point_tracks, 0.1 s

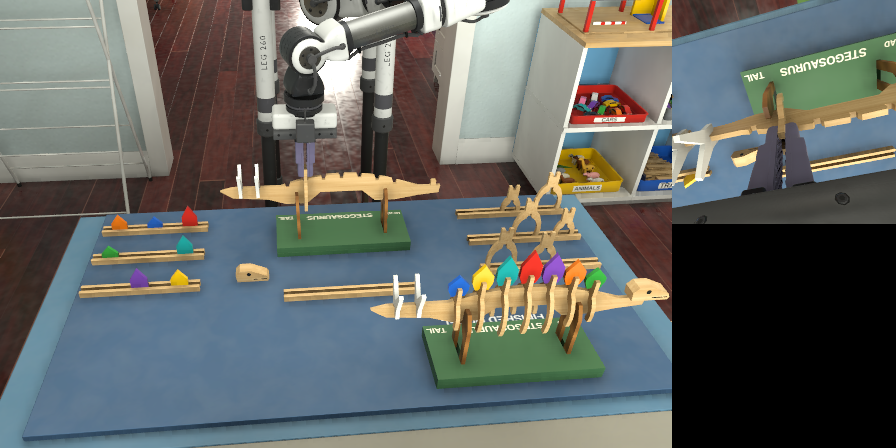R -57 -102 1100, -1 81 59, 100 -4 8, 5. Base. Camera 739, 1 -81 -59
0: (303.2, 108.1, 1.030)
1: (297.5, 168.0, 1.099)
2: (311.1, 167.6, 1.101)
base: (0.000, 0.000, 0.000)

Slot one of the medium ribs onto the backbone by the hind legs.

0: (303.8, 109.2, 1.031)
1: (299.8, 168.9, 1.100)
2: (310.6, 168.6, 1.102)
